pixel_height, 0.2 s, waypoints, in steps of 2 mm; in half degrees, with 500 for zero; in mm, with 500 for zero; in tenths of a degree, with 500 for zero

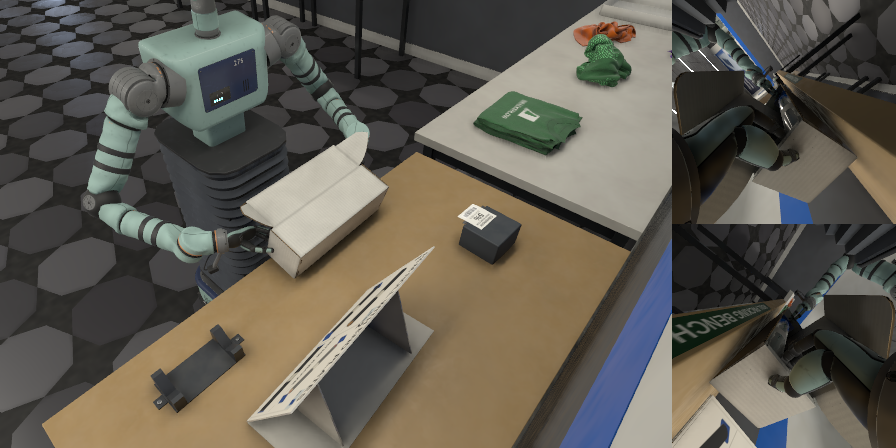R -176 838 793, 92 18 -36, 37 -6 93, 6, tips 13 28 104, 18 46 105, 4 47 105. L 59 838 1060, 47 17 -86, 87 6 49, 5, tips 13 -30 104, 17 -48 105, 3 -49 105. Base. Camera 1705, -1 69 72, 100 1 0

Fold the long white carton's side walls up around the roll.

R274245438509500511494t501514495i499492497m500495497 L360180438509501511495t501483493i499511495m500505497 B500500500
